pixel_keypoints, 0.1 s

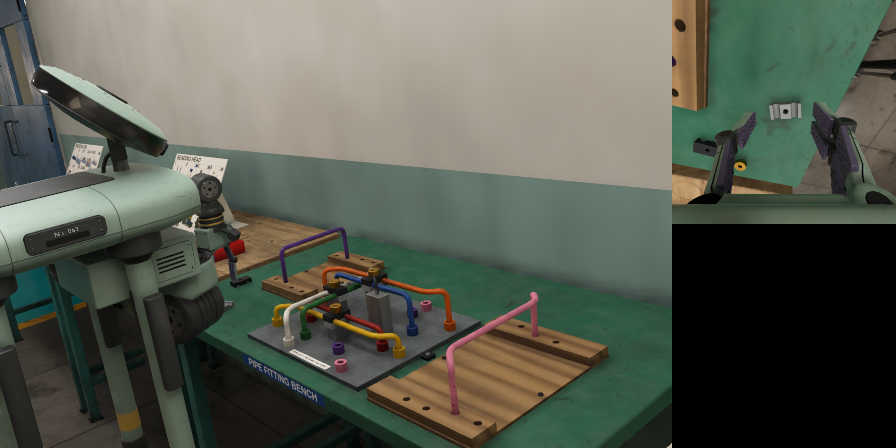R -293 144 1768, 14 95 26, -57 29 -77, 71. Base. Camera 652, -13 -95 -27

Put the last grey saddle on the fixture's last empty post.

R376530508395585509372605507
